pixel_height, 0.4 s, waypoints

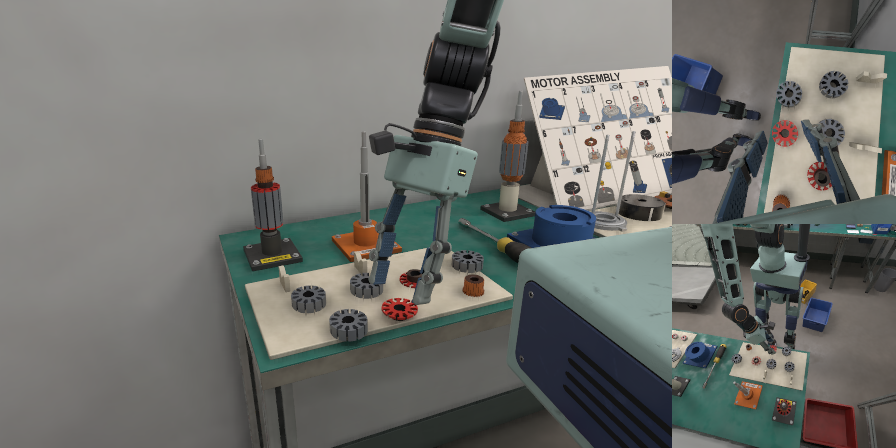R 76 306 541, -25 94 -23, -68 0 73, 62. Base. Camera 362, -1 38 92, 100 4 0

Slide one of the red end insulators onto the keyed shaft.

R401297026500500500500 B500500500
